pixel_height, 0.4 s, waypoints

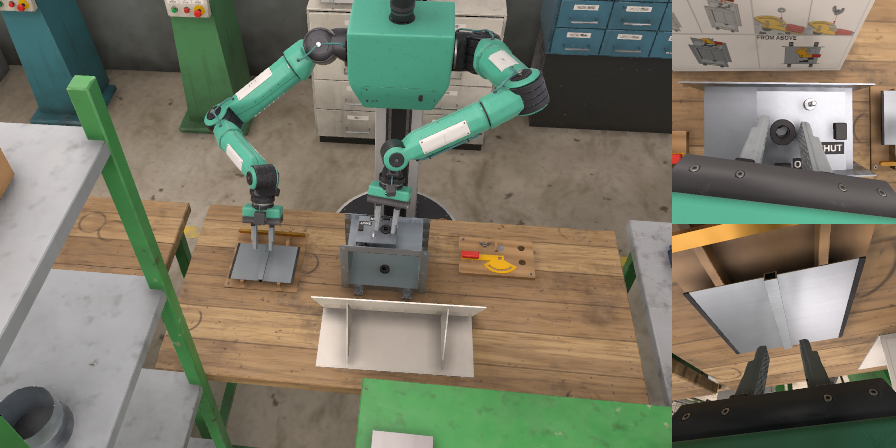R -270 1488 1254, -6 86 -50, 99 0 -13, 36. L 86 1363 1203, -12 91 -40, -96 0 29, 35. Base. Camera 1579, -3 75 67, 100 4 0

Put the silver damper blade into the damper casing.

R262244091 L384225218500500500505 B500500500
